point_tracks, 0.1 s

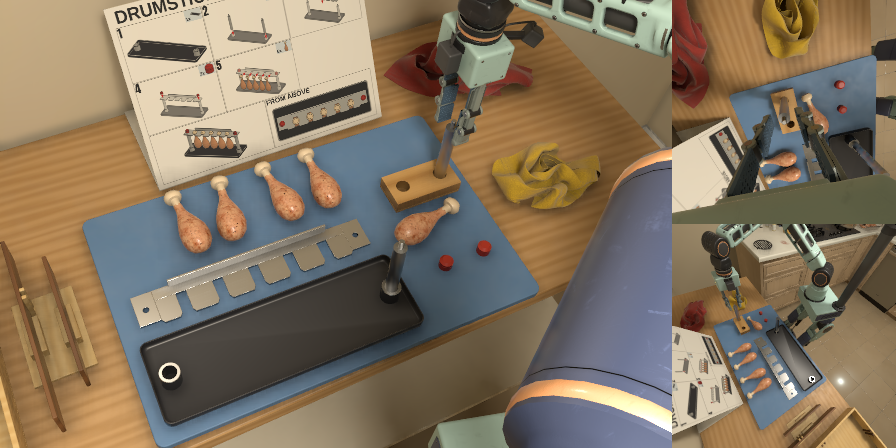R 181 -158 1176, -6 56 82, 42 76 -49, 40. Base. Camera 1037, 6 -56 -82
0: (468.6, 62.6, 1.078)
1: (442.8, 106.8, 1.191)
2: (462.2, 133.9, 1.162)
base: (0.000, 0.000, 0.000)

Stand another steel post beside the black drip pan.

0: (465.1, 74.5, 1.096)
1: (440.0, 116.7, 1.210)
2: (459.0, 143.7, 1.180)
